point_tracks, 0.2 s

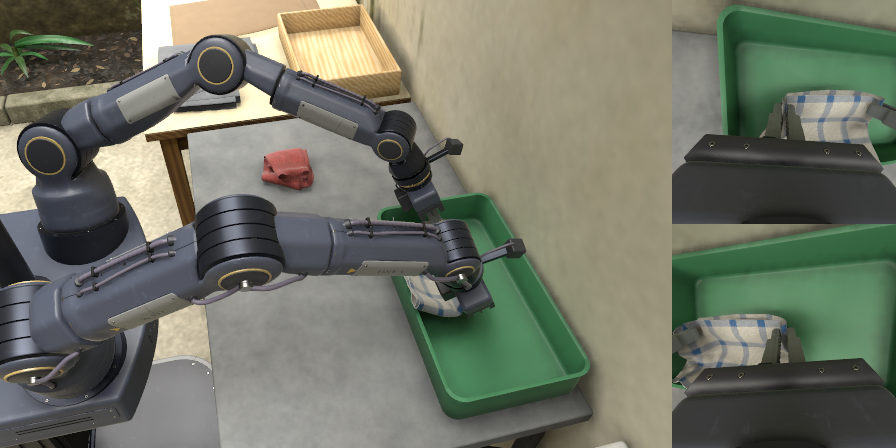R 238 124 1000, 34 39 85, 32 81 -50, 10. L 198 4 1111, 44 69 58, 14 58 -80, 6. Base. Camera 1714, 0 -69 -73
0: (461.4, 272.6, 0.898)
1: (468.5, 287.2, 1.008)
2: (475.9, 302.0, 0.993)
10: (415.1, 179.5, 1.042)
11: (439.6, 229.1, 1.101)
12: (435.7, 221.1, 1.122)
base: (0.000, 0.000, 0.000)

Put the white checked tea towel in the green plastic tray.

0: (475.6, 281.8, 0.927)
1: (481.9, 295.9, 1.036)
2: (488.3, 308.4, 1.023)
10: (429.6, 190.0, 1.073)
11: (452.9, 237.4, 1.132)
12: (449.0, 229.8, 1.152)
